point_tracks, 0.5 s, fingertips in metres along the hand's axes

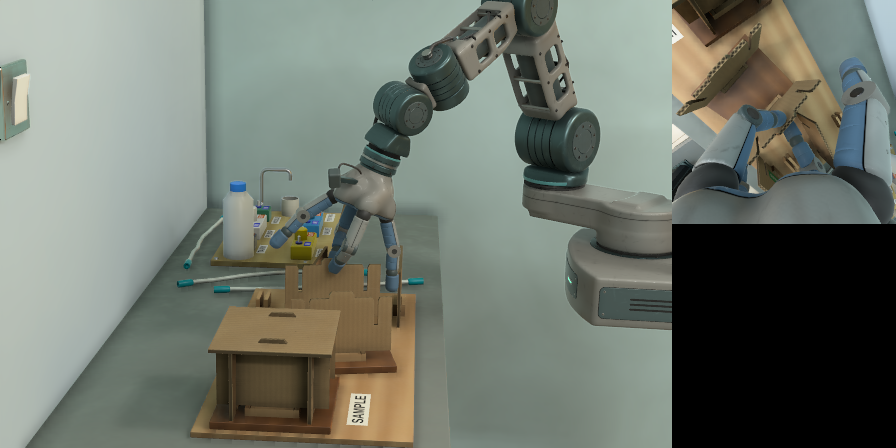R 0 59 1749, -39 90 20, -11 -26 96, 0, tips 0 -9 156, 98 0 156, 0 9 157, -98 0 156. Base. Camera 651, 1 -97 -26
0: (365.1, 191.3, 1.725)
1: (335.5, 262.7, 1.740)
2: (334.0, 259.0, 1.759)
3 thumb: (0.000, -0.009, 0.156)
4 index: (0.098, 0.000, 0.156)
5 middle: (0.000, 0.009, 0.157)
6 ring: (-0.098, 0.000, 0.156)
base: (0.000, 0.000, 0.000)

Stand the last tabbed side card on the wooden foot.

0: (366.4, 194.9, 1.724)
1: (336.7, 265.9, 1.741)
2: (335.4, 261.8, 1.760)
3 thumb: (0.000, 0.012, 0.142)
4 index: (0.098, 0.000, 0.155)
5 middle: (0.000, -0.024, 0.131)
6 ring: (-0.097, 0.000, 0.156)
